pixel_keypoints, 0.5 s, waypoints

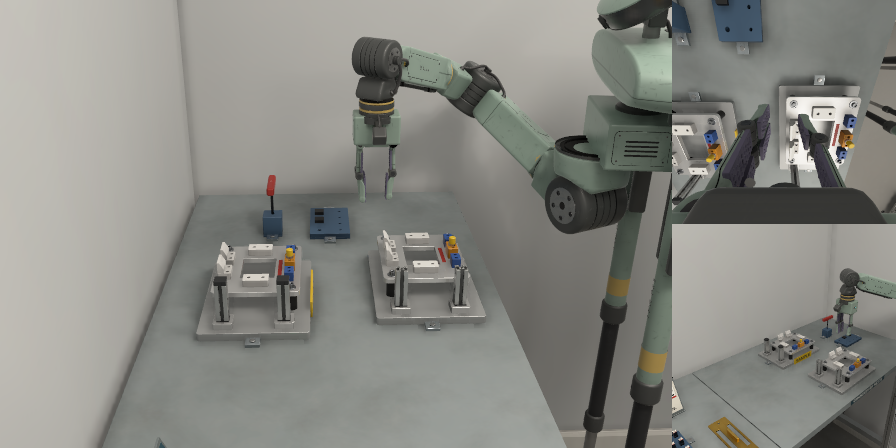R 74 -66 1425, 1 91 41, 100 -2 2, 36. Base. Camera 669, -1 -92 -40

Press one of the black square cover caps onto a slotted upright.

R493367599480450596507449596 B500500500
